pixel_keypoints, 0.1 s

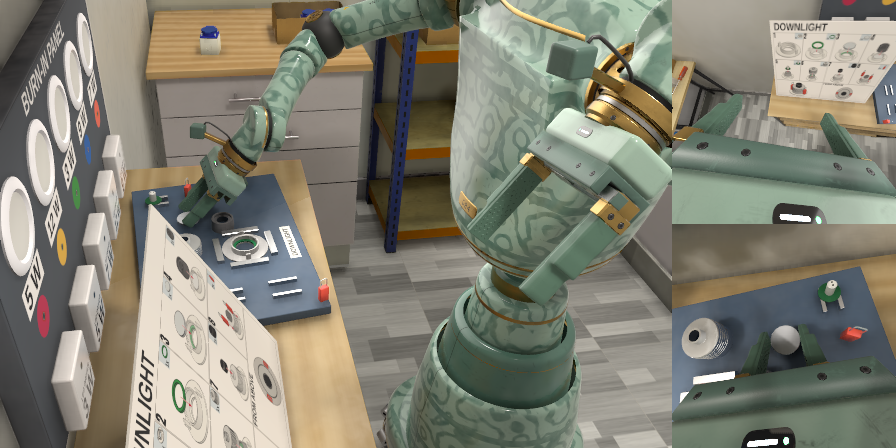R -268 -21 1202, -68 70 22, -32 -56 77, 40. L 140 23 531, -64 75 20, -13 -35 93, 110. Base. Camera 722, 3 -82 -58

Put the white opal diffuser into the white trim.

R399399486360485486354460482 L778370500 B500500500
